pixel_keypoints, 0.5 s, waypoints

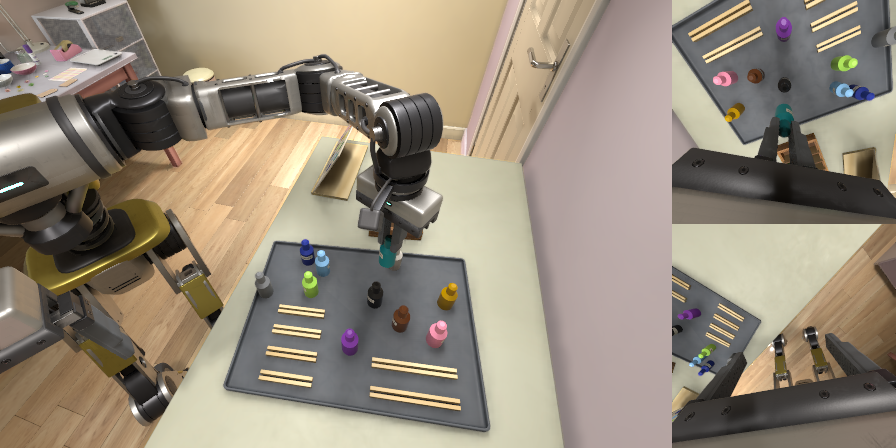R -256 147 274, 4 66 75, -79 49 -38, 110. L 88 27 499, 4 65 76, -72 -51 48, 14. Base. Camera 560, -4 -66 -75

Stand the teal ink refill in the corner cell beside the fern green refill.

R105667501 L595358727578435682587441699 B500500500
